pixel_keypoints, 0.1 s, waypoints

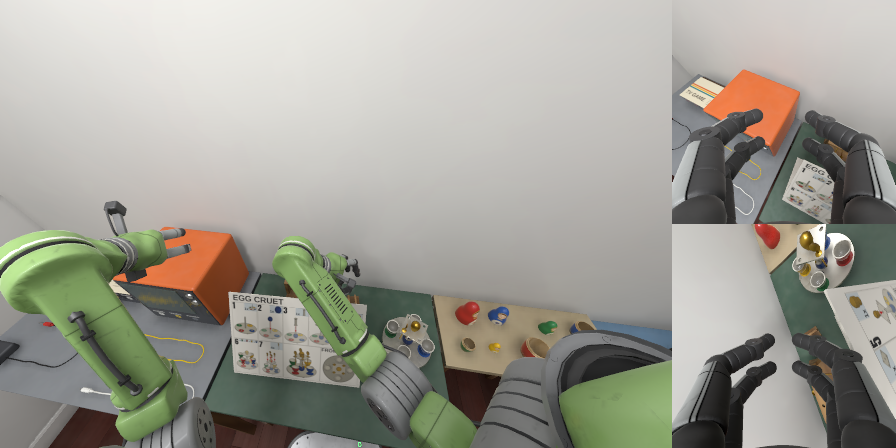R 40 159 671, 50 35 79, -42 90 -13, 18, tips 18 -17 147, 18 17 146, -18 17 147, -18 -17 146. L -388 46 508, -23 -4 97, 95 -21 22, 46, tips 18 31 146, 18 -32 146, -18 -31 147, -18 31 146. Base. Camera 1686, 0 -72 -69

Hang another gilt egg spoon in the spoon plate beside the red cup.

R487561543510569537501588535t500499500i500500500m500500500r500500500 L295541501343524500315533503i500499500m500500500r500500500 B500500500
